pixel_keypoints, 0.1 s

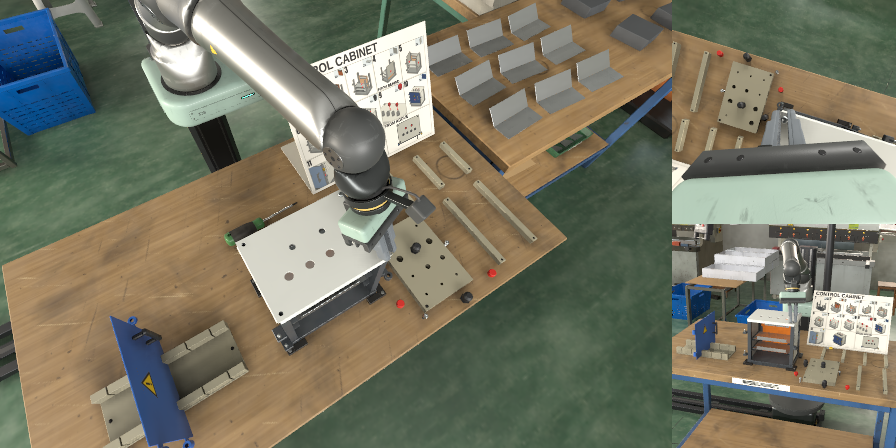R 85 43 559, 29 64 71, -59 70 -39, 9. Base. Camera 750, 2 -47 -88

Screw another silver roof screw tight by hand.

R540456508553532495544541505 B500500500
